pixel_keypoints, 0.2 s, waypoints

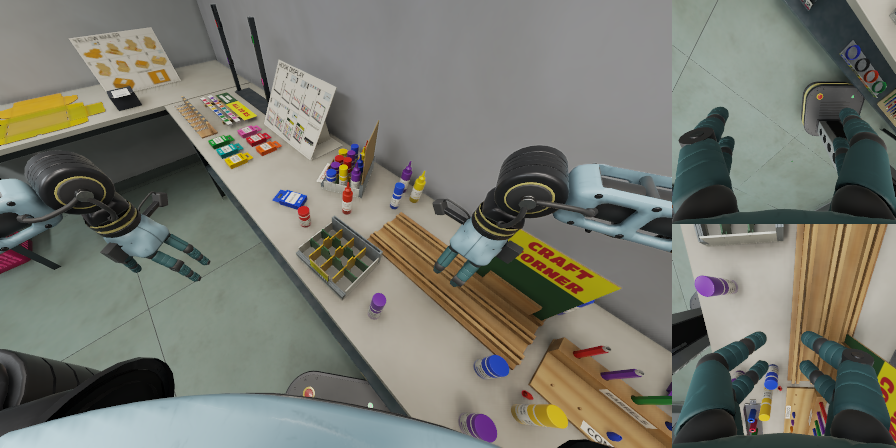R 236 85 447, -1 62 79, 74 -53 42, 35, tips 19 -26 131, 19 26 131, -19 26 131, -19 -26 131. L -346 83 467, 0 63 78, 99 11 -10, 112, tips 19 66 131, 19 -66 131, -19 -66 131, -19 66 131. Base. Camera 598, 0 -62 -78

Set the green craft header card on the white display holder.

R707507441655578449667547460t500500500i500501500m500500500r500499499 L293506500363564501306552500 B501500500
